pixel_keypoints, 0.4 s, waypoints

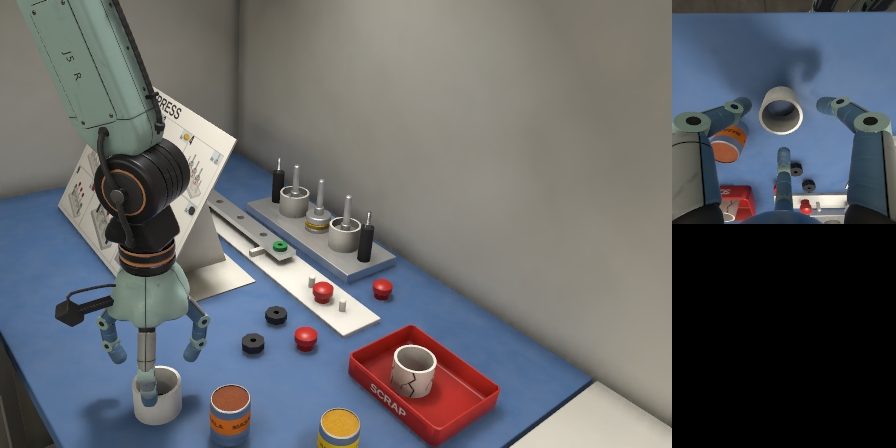R -223 174 759, -10 88 47, -16 -48 86, 82, tips 0 -49 146, 43 25 146, -42 24 146. Base. Camera 595, 9 -88 -47

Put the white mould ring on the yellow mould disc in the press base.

R317605507318760519324692495t500512500i490494500m510494500 B500500500
